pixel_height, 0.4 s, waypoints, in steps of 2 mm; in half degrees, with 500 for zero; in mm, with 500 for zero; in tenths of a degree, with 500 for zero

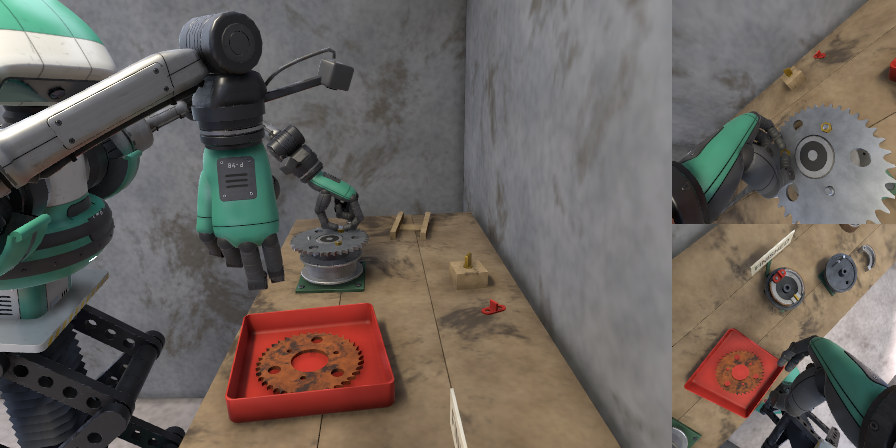R -91 190 486, -6 76 64, 6 65 -76, 39, tips 16 19 124, 24 74 125, 6 73 125, -10 40 66, -22 39 60. L -12 339 950, 0 100 1, -100 0 7, 2, tips 18 -34 107, 18 -58 109, 6 -44 64, -10 -41 57, -22 -41 52. Base. Camera 1249, -2 32 95, 100 7 0

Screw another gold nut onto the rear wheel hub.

R266250529500500500499t500500500i500500500m500500500r500500499l501500500 L340232454499576500498t502482489i504519487m500499499r499499499l500499499 B500500500
